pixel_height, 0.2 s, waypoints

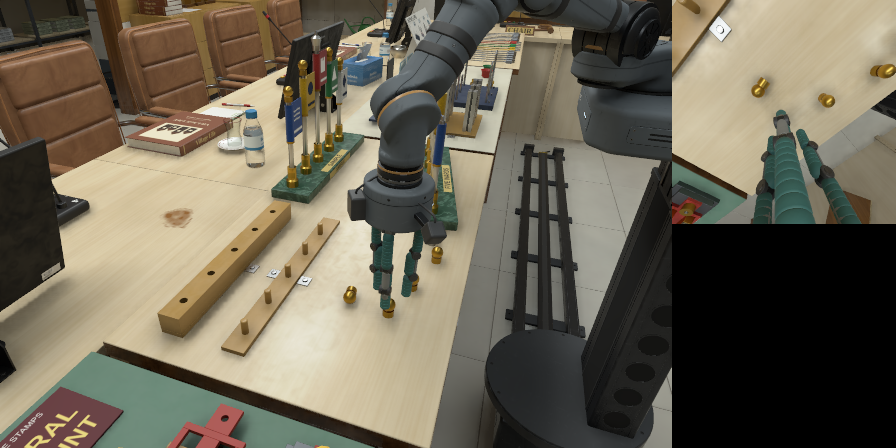R 90 481 593, 0 100 0, 35 0 94, 40. Base. Camera 535, 0 52 86, 100 0 0

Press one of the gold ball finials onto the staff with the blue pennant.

R389298035500500500500 B500500500
